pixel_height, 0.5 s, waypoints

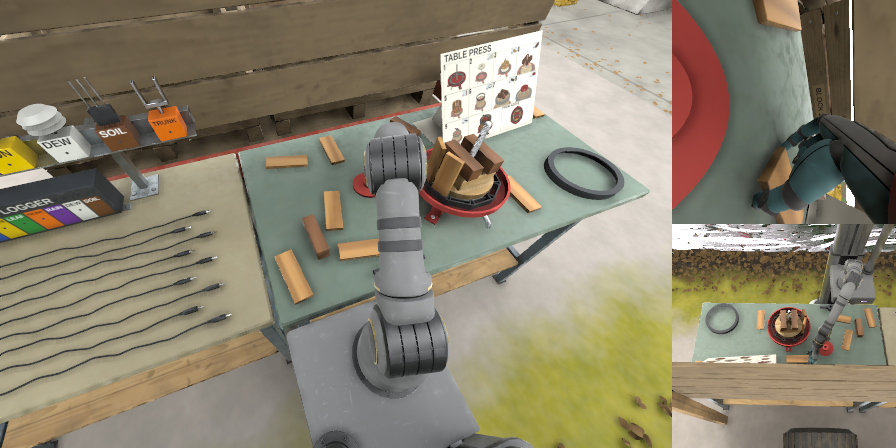R 181 627 700, 48 85 20, -38 0 93, 39, tips 12 4 104, 12 74 106, 5 37 62. Base. Camera 638, 0 82 57, 100 0 0

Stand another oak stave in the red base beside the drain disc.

R388159012500500500488t500507500i500492500m500500500 B500500500
